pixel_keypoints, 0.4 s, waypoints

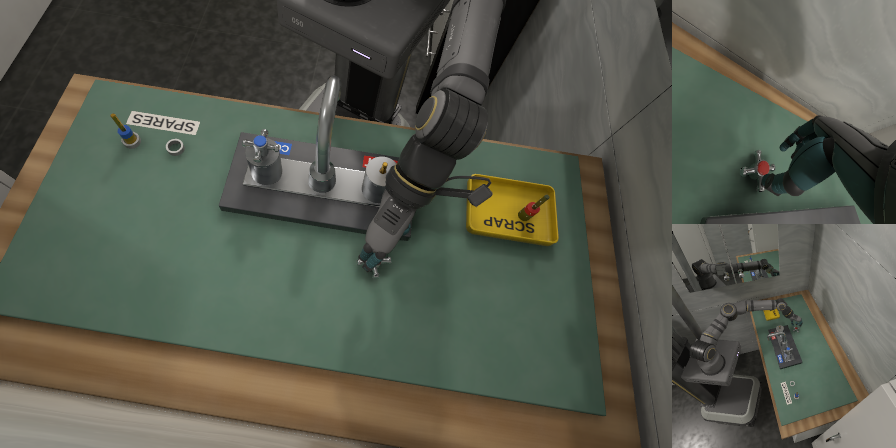R 64 42 575, -5 39 92, -63 70 -33, 24, tips 13 14 104, 13 65 105, 5 36 62. Base. Camera 616, 5 -39 -92

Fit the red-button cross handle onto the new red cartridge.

R551511583546538567529568569t500500500i500500500m500500499 B500500500
